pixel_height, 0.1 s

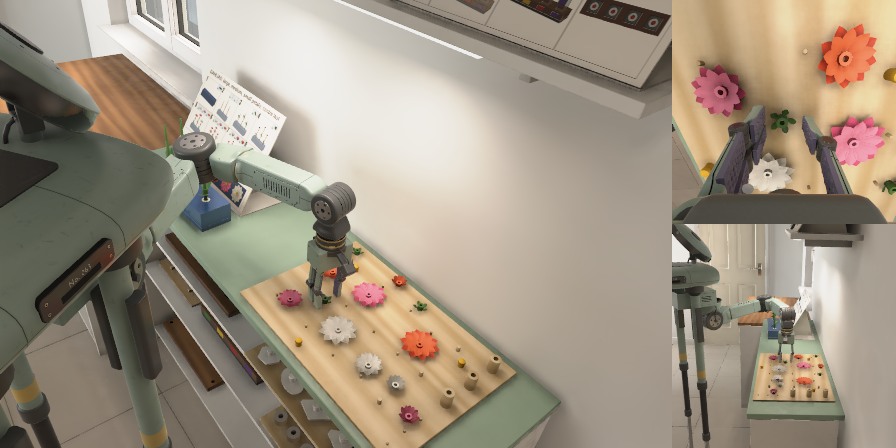R 39 842 884, 0 100 0, 85 0 53, 45. Base. Camera 878, 4 59 81, 100 -7 0

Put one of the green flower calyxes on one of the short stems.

R325294031 B500500500
